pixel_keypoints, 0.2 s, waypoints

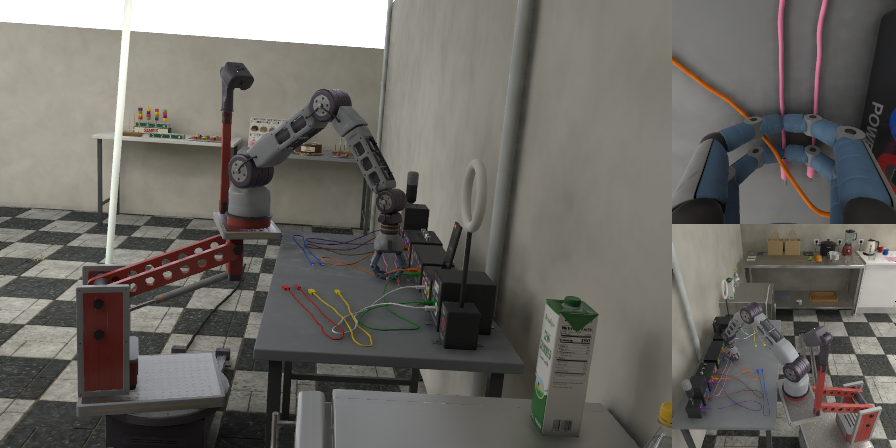R 165 175 2144, -4 98 18, 100 5 -4, 0, tips 18 -6 132, 18 6 132, -18 8 131, -18 -8 131. Base. Camera 1420, 7 -97 -21

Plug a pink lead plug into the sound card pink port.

R552523509t500527473i500463457m500463462r500537462 B500500500
